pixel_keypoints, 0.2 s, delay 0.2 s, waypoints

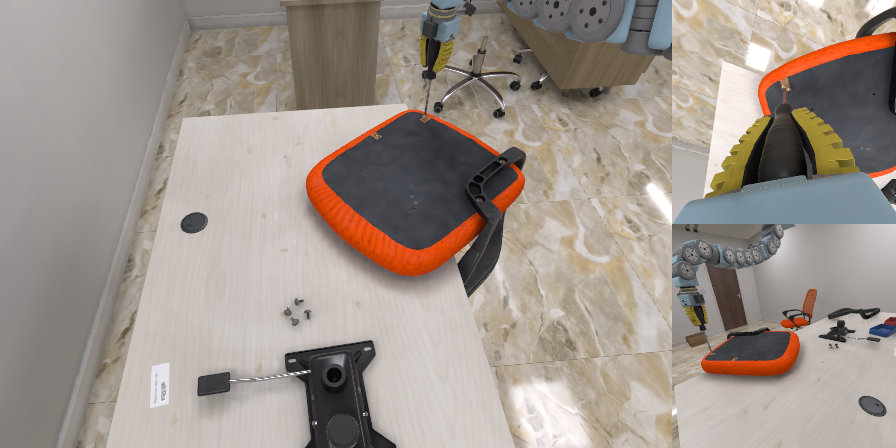R 256 -420 1109, 2 62 78, 66 58 -48, 18. Base. Camera 854, -2 -63 -78

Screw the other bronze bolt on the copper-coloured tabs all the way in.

R603196499591261496599266503 B500500500
